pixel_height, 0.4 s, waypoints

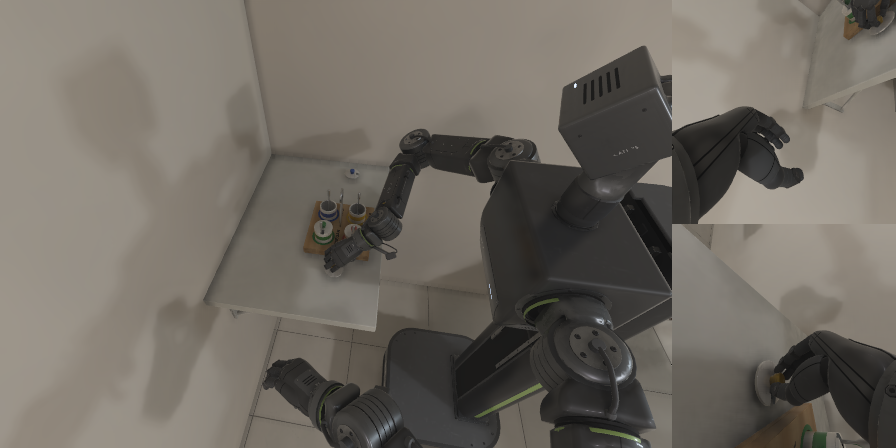R 4 776 493, -35 91 22, -76 -14 -63, 11, tips 12 27 104, 18 50 105, 3 52 105, -10 46 103, -24 47 92. L -76 611 133, -41 91 -6, 58 21 -79, 36, tips 13 -15 105, 17 -64 105, 4 -63 105, -10 -64 102, -23 -66 92. Camera 804, 1 77 64, 100 -1 0

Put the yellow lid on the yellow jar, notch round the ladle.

R335256075500500500489t502506498i500495498m500498499r500501500l500501500 L286382241500500500499t500500500i500500500m500500500r500500500l500500500
